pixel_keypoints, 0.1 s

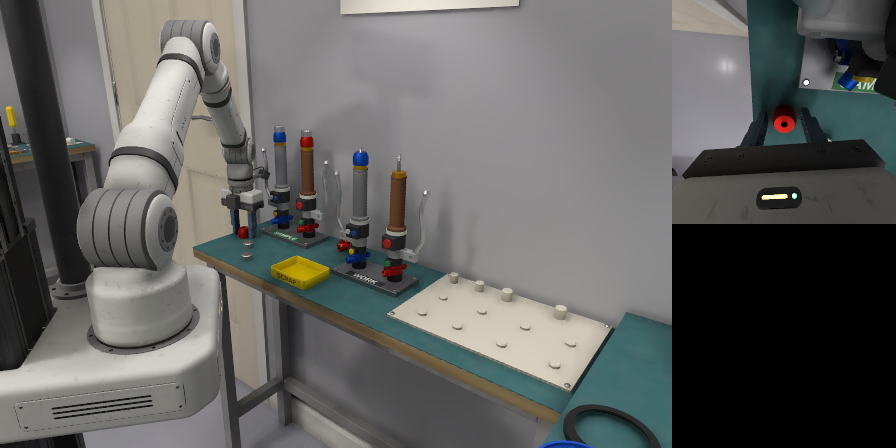R -251 21 1354, 0 94 34, 85 18 -49, 47. Camera 499, 0 -94 -35

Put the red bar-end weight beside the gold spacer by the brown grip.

R405447500402508496414513504
